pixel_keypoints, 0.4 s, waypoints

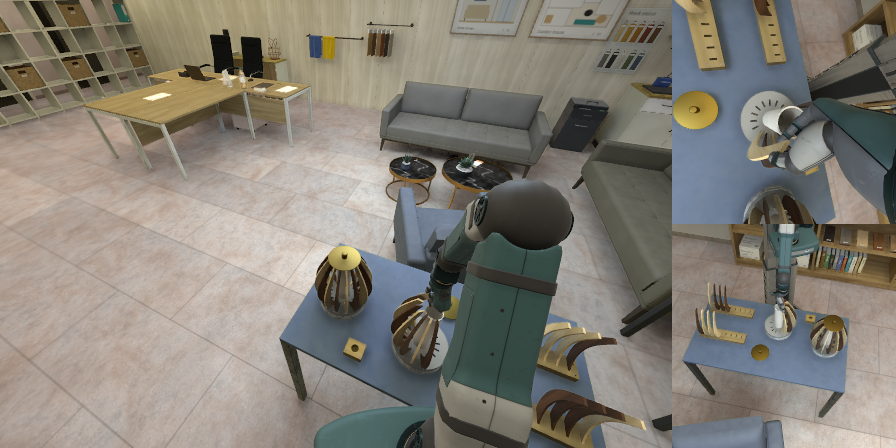R 307 237 852, -11 20 97, 15 97 -18, 4, tips 15 32 124, 15 61 125, 5 40 64. Base. Camera 1820, 0 -75 -66

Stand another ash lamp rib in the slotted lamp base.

R609609515590602512591609514t501511497i502488496m500500500
